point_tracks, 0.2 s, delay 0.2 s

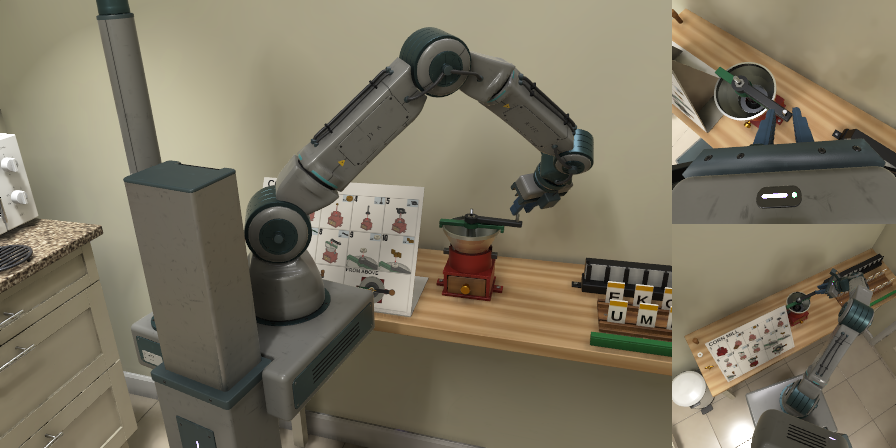R 417 -36 1294, -16 45 88, 95 -19 27, 24. Base. Camera 727, -6 -92 -39
0: (546.5, 179.1, 1.189)
1: (512.4, 208.7, 1.288)
2: (529.2, 205.2, 1.300)
base: (0.000, 0.000, 0.000)

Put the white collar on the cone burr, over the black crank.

0: (531.6, 166.0, 1.195)
1: (499.9, 193.3, 1.300)
2: (517.7, 191.2, 1.308)
